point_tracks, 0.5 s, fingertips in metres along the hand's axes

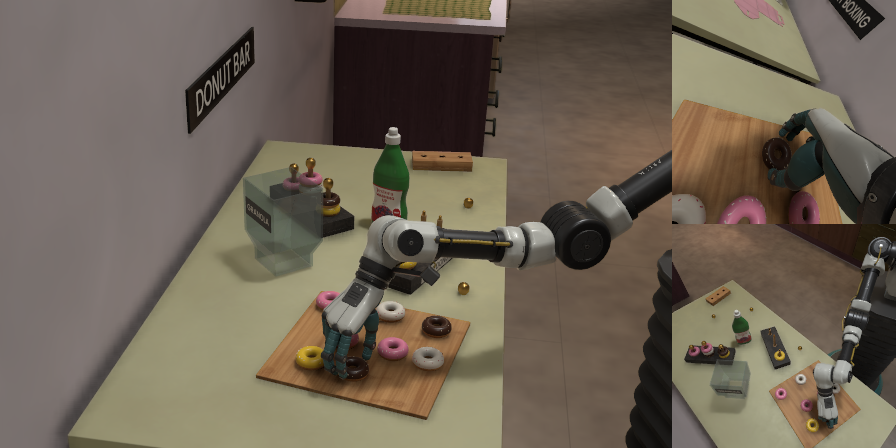R 29 235 1547, -3 90 44, -69 30 -66, 54, tips 15 12 124, 24 81 125, 6 82 125, -9 40 66, -21 39 59. Base. Camera 935, 1 -89 -45
0: (354.6, 299.8, 1.494)
1: (366.5, 351.8, 1.571)
2: (337.3, 369.3, 1.522)
3 thumb: (0.015, 0.012, 0.124)
4 index: (0.024, 0.081, 0.125)
5 middle: (0.006, 0.082, 0.125)
6 ring: (-0.009, 0.040, 0.066)
7 little: (-0.021, 0.039, 0.059)
base: (0.000, 0.000, 0.000)

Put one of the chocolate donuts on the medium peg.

0: (354.2, 305.3, 1.499)
1: (364.7, 357.6, 1.573)
2: (338.0, 373.7, 1.528)
3 thumb: (0.016, 0.016, 0.124)
4 index: (0.024, 0.079, 0.125)
5 middle: (0.006, 0.078, 0.125)
6 ring: (-0.010, 0.040, 0.065)
7 little: (-0.021, 0.039, 0.058)
